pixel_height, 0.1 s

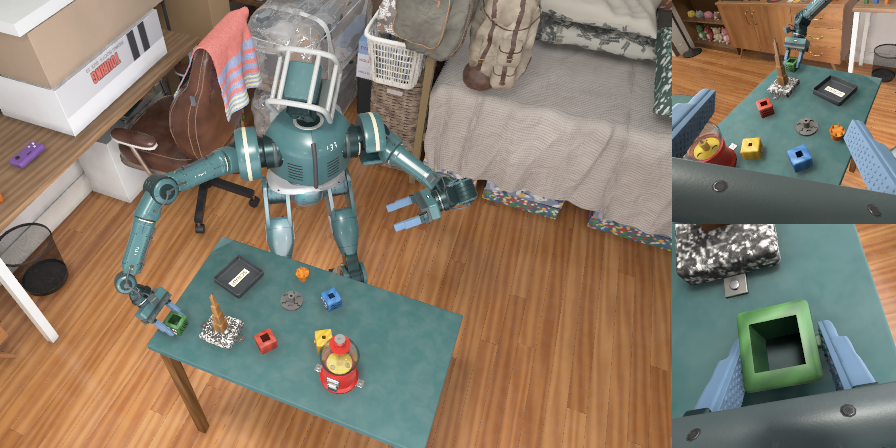R -501 1529 903, 63 74 -25, -37 0 -93, 56. L 172 1165 1038, -93 29 -21, -9 36 93, 110. Base. Camera 1553, 0 76 66, 100 0 0

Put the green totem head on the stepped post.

R175322031500500500489
